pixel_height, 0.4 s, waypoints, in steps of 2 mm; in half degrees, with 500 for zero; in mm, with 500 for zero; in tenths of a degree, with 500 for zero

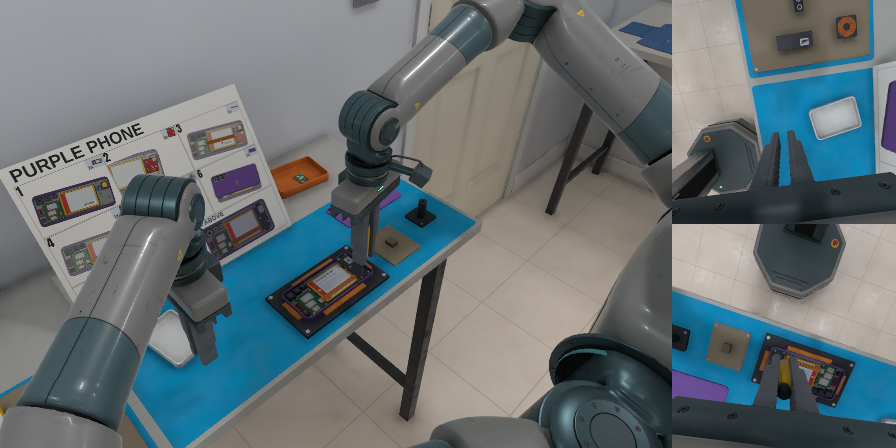R 51 615 629, 0 100 0, -59 1 -81, 14. L -185 606 422, 0 100 0, -69 0 73, 13. Base. Camera 1545, 0 66 75, 100 0 0

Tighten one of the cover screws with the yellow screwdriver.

R362251465500375500486 L203349470 B500500500
